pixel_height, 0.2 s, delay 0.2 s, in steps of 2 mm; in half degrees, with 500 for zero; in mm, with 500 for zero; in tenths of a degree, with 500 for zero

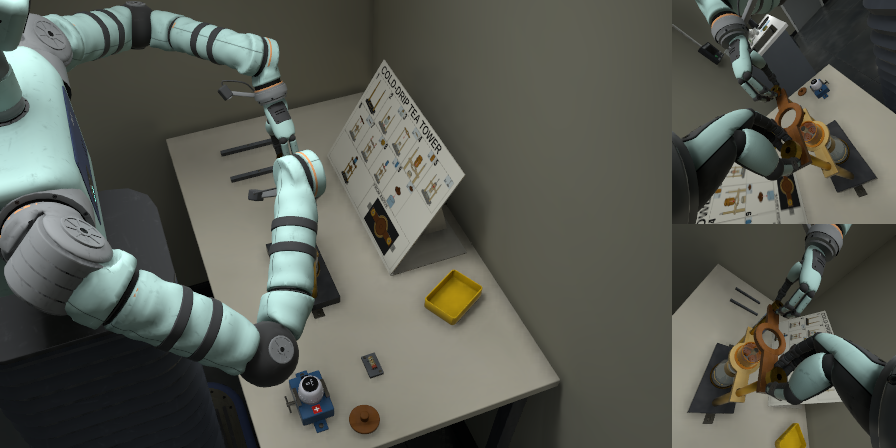R -67 954 891, 0 100 0, 14 0 99, 20, tips 13 22 104, 18 55 106, 3 55 105. L -118 955 1034, -1 100 1, -55 -1 83, 20, tips 12 -24 104, 18 -59 106, 3 -56 105. Base. Camera 2012, -1 75 67, 100 1 0

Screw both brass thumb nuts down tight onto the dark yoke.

R306207528500590500485t504520494i499483494m500494498 L281155528499591500485t501485495i499514496m501508497 B500500500
